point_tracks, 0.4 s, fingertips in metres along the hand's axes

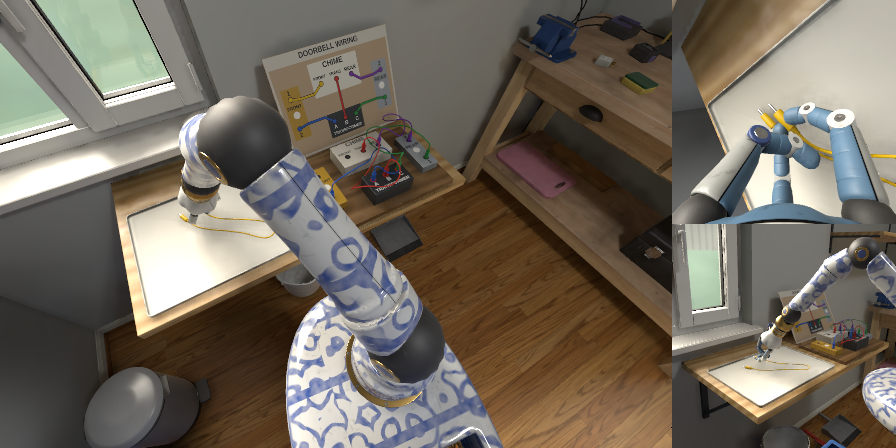R -382 -48 815, -45 18 88, 71 67 22, 18, tips 0 29 102, 11 2 137, -11 2 137. Base. Camera 1539, 0 -55 -84
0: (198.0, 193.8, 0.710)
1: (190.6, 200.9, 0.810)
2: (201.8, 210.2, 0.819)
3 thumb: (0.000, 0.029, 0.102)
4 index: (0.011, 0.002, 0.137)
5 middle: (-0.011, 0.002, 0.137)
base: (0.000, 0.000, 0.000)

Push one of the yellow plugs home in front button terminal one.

0: (211.4, 174.3, 0.666)
1: (202.8, 185.1, 0.767)
2: (211.9, 188.1, 0.777)
3 thumb: (0.000, 0.028, 0.101)
4 index: (-0.002, 0.001, 0.131)
5 middle: (0.002, 0.000, 0.130)
